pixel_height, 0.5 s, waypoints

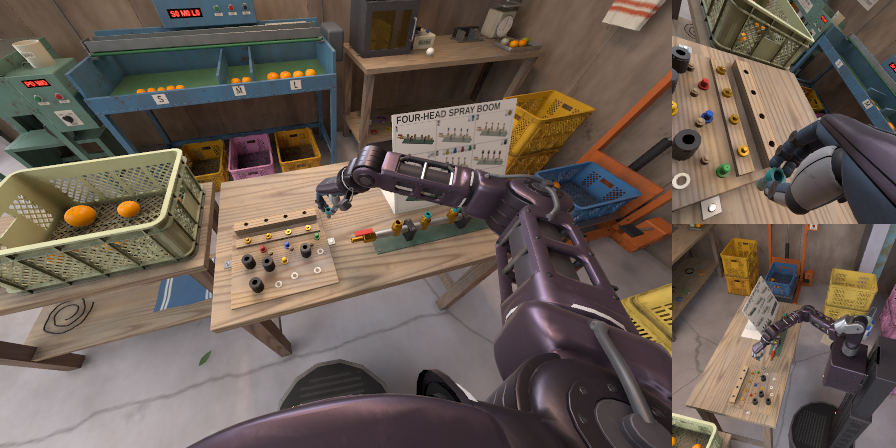R -20 451 401, -1 100 0, -81 -1 59, 11, tips 13 28 104, 21 52 105, 5 53 105, -9 35 47, -18 35 43. Base. Head -9 52. Camera 567, 0 79 61, 100 0 0

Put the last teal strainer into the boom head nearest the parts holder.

R391208132499502500489t501514496i498493498m499494498r500500500l500500500 B500500500
